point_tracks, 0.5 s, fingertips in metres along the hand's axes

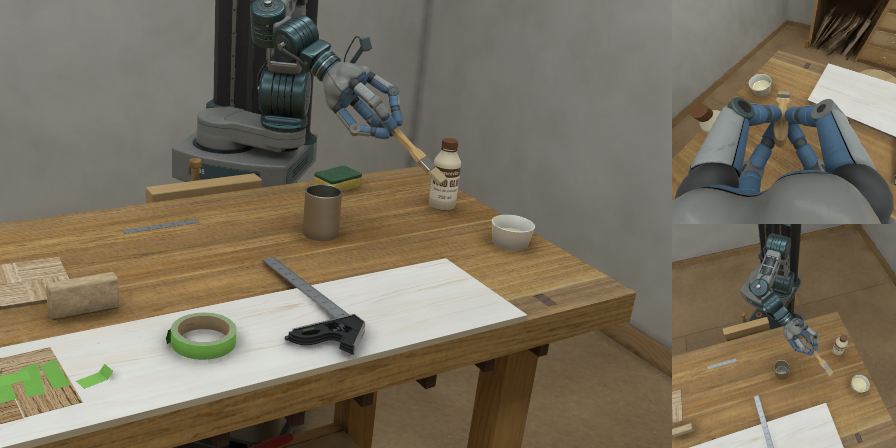R 103 -192 1747, 70 69 -15, -71 69 -14, 14, tips 0 -18 156, 15 0 156, 0 16 156, -17 0 157. Camera 1631, 7 -91 -40
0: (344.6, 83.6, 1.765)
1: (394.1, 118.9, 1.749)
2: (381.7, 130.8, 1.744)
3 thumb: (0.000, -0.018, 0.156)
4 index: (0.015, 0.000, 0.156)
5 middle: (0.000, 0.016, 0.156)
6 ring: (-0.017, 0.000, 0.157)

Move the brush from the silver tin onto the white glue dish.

0: (395.0, 117.2, 1.755)
1: (447.9, 148.4, 1.752)
2: (442.3, 156.3, 1.746)
3 thumb: (0.000, -0.012, 0.153)
4 index: (0.008, -0.001, 0.153)
5 middle: (-0.001, 0.006, 0.151)
6 ring: (-0.005, -0.001, 0.151)
